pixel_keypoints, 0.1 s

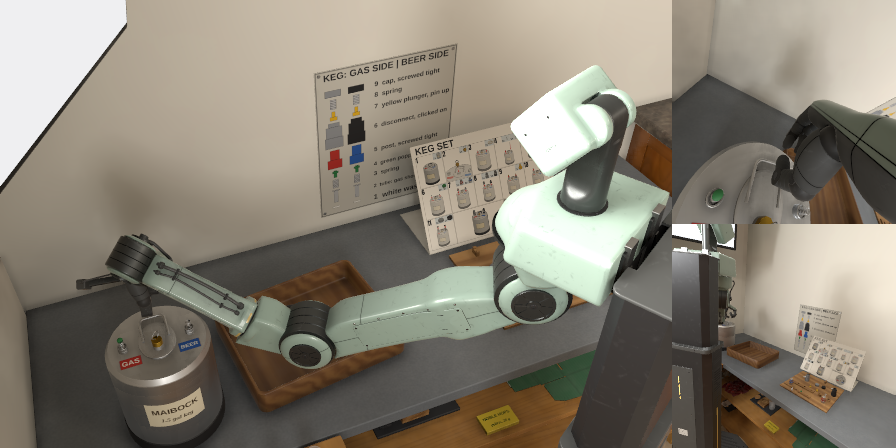R -384 164 1495, 2 77 63, -13 -63 77, 5, tips 22 39 129, 24 73 131, 8 52 90, -13 49 79. Base. Camera 2115, -3 -77 -64

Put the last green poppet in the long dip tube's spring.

R319528525329596526330587523t500500500i500499500m500500500r500500500 B500500500
